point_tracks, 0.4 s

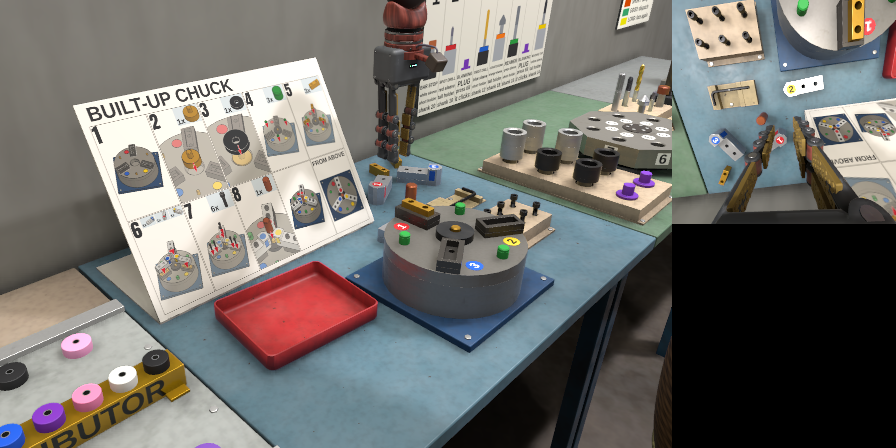R 110 -140 1054, -1 89 46, -77 29 -57, 30. Camera 507, 1 -88 -47
0: (399.9, 79.6, 0.999)
1: (405.6, 143.1, 1.068)
2: (386.0, 148.9, 1.040)

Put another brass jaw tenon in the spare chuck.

0: (388.3, 81.8, 1.111)
1: (394.4, 139.1, 1.180)
2: (375.5, 143.9, 1.154)
